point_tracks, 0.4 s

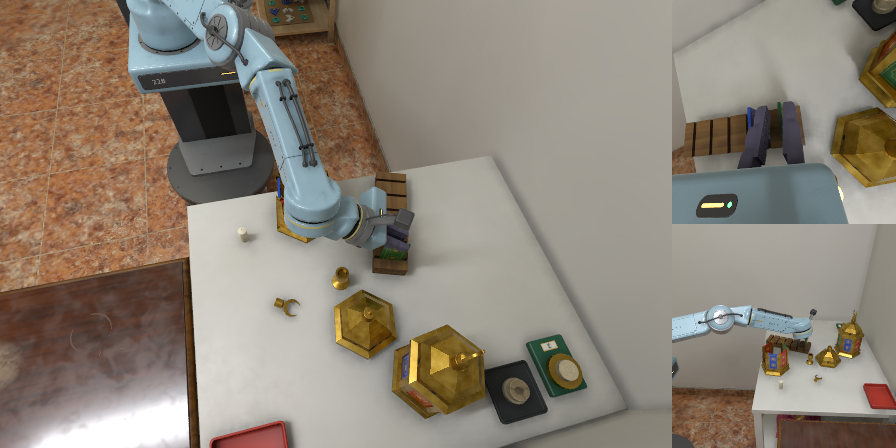R 117 35 661, 80 33 50, -7 88 -48, 16. Camera 707, 5 -48 -88
0: (347.9, 220.0, 0.601)
1: (400.0, 233.6, 0.669)
2: (400.4, 251.6, 0.652)

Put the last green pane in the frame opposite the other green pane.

0: (347.7, 221.2, 0.618)
1: (398.6, 234.6, 0.686)
2: (398.8, 252.2, 0.669)
